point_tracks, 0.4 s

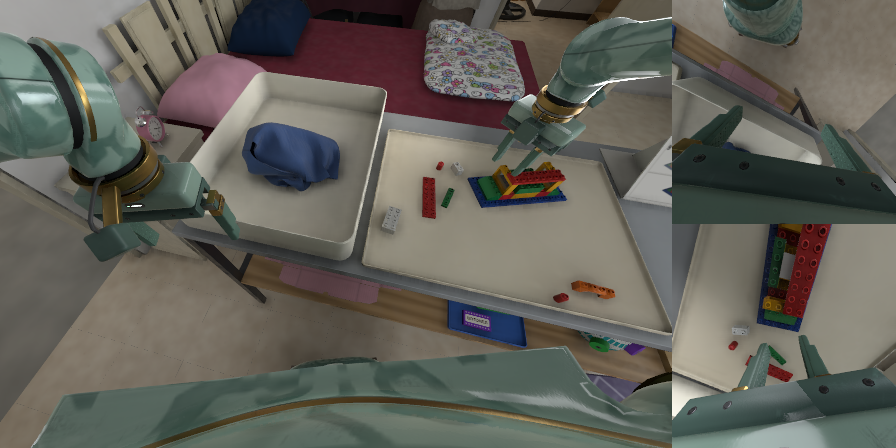R 376 -134 529, 0 51 86, 53 73 -44, 41. L -213 14 359, 0 51 86, -100 7 -4, 110. Base. Camera 511, 0 -51 -86
0: (549.3, 111.7, 0.426)
1: (496.2, 153.1, 0.543)
2: (519.6, 170.4, 0.516)
10: (132.7, 178.5, 0.256)
11: (145.5, 235.9, 0.356)
12: (235.4, 229.5, 0.362)
base: (0.000, 0.000, 0.000)

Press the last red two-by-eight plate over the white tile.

0: (495.2, 115.5, 0.429)
1: (450.7, 158.6, 0.541)
2: (477.8, 170.4, 0.523)
10: (132.4, 178.6, 0.256)
11: (145.4, 236.0, 0.356)
12: (235.3, 229.5, 0.362)
